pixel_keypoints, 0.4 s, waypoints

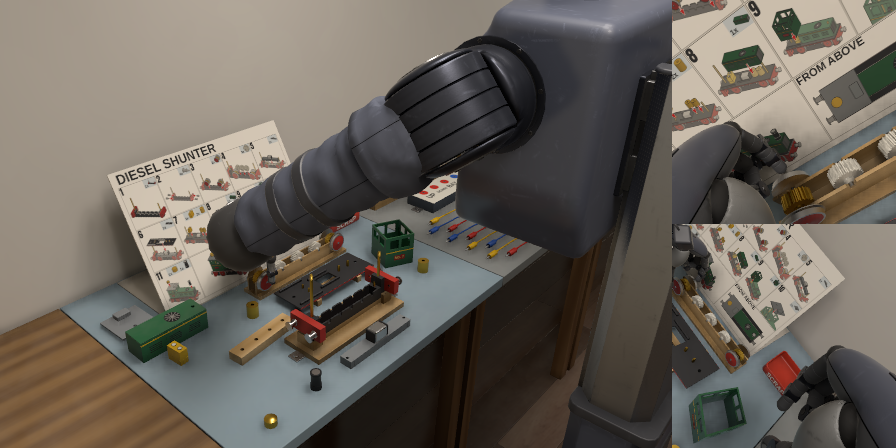R 182 -152 1353, 0 88 47, -93 -17 32, 14, tips 15 27 124, 15 68 126, 6 44 74, -10 40 66, -22 39 59. L -157 96 1335, 7 84 54, 74 32 -59, 38, tips 15 -10 125, 15 -83 126, 7 -43 74, -10 -40 66, -22 -39 59. Base. Camera 774, 0 -88 -48

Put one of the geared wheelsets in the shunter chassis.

R590305500596392499578388501t500500500i500500500m500500500r500500500l500500500 L414496500431576502414563499t500496500i500504500m500500500r500499499l500499500 B500500500
